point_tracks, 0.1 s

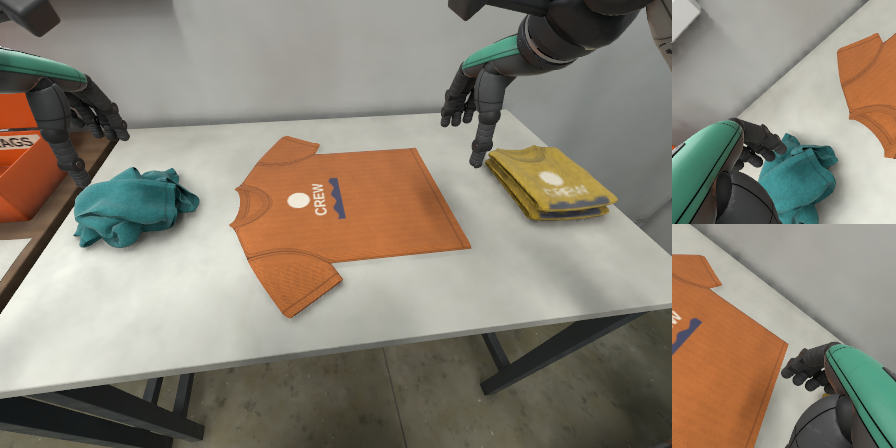R 174 -121 391, -1 67 74, -8 -74 67, 84, tips 15 -3 124, 21 96 126, 4 97 125, -12 97 122, -28 97 106. L -305 -94 369, -2 67 74, 7 74 -67, 84, tips 15 3 124, 21 -96 126, 4 -97 125, -12 -97 122, -28 -97 106. Base. Head -4 36. Camera 422, 1 -67 -74
0: (500.1, 32.1, 0.302)
1: (477.4, 156.6, 0.356)
2: (448.6, 115.9, 0.426)
3: (0.015, -0.003, 0.124)
4: (0.021, 0.096, 0.126)
5: (0.004, 0.097, 0.125)
6: (-0.012, 0.097, 0.122)
7: (-0.028, 0.097, 0.106)
10: (27.2, 45.2, 0.280)
11: (78.0, 175.7, 0.334)
12: (117.1, 129.6, 0.404)
13: (0.015, 0.003, 0.124)
14: (0.021, -0.096, 0.126)
15: (0.004, -0.097, 0.125)
16: (-0.012, -0.097, 0.122)
17: (-0.028, -0.097, 0.106)
base: (0.000, 0.000, 0.000)
head: (-0.068, 0.630)

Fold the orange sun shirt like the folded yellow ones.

0: (485.4, 44.9, 0.341)
1: (463.3, 151.2, 0.402)
2: (443.1, 120.9, 0.458)
3: (0.015, 0.009, 0.124)
4: (0.021, 0.085, 0.126)
5: (0.004, 0.085, 0.125)
6: (-0.013, 0.085, 0.122)
7: (-0.027, 0.091, 0.109)
10: (77.4, 56.4, 0.315)
11: (121.4, 167.9, 0.376)
12: (143.9, 133.9, 0.433)
13: (0.015, -0.009, 0.124)
14: (0.021, -0.085, 0.126)
15: (0.004, -0.085, 0.125)
16: (-0.012, -0.085, 0.122)
17: (-0.027, -0.091, 0.109)
